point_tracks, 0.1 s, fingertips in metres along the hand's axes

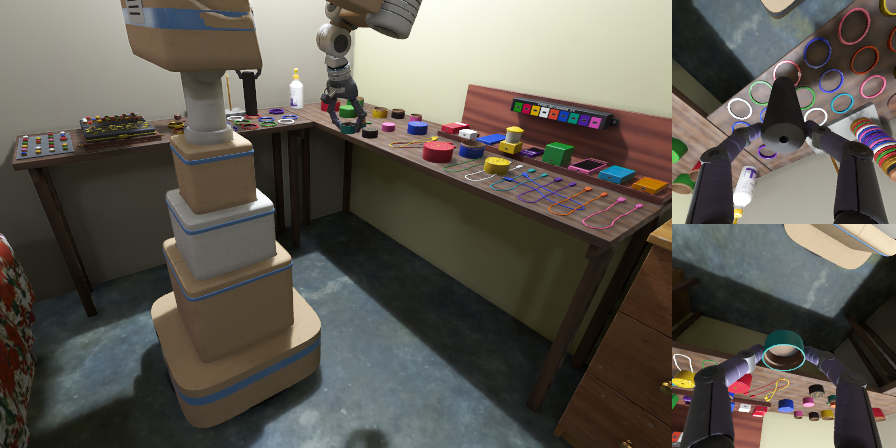R 35 -281 1049, 17 69 71, -81 -31 50, 43, tips 0 -30 146, 0 29 147. L -350 -593 1461, -2 79 62, -100 0 -4, 42, tips 0 30 146, 0 -29 146. Base. Camera 1142, 3 -87 -49
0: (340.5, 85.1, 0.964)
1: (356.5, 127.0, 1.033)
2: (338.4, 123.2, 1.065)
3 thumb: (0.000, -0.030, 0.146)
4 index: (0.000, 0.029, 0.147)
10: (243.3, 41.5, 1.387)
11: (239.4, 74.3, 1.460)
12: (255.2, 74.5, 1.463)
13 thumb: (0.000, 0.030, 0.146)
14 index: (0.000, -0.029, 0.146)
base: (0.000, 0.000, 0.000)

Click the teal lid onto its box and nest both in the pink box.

0: (340.4, 85.2, 0.964)
1: (354.3, 126.5, 1.037)
2: (340.5, 123.6, 1.061)
3 thumb: (0.000, -0.026, 0.145)
4 index: (0.000, 0.023, 0.145)
10: (242.9, 41.2, 1.388)
11: (240.8, 73.9, 1.461)
12: (252.8, 74.1, 1.463)
13 thumb: (0.000, 0.010, 0.140)
14 index: (0.000, 0.002, 0.134)
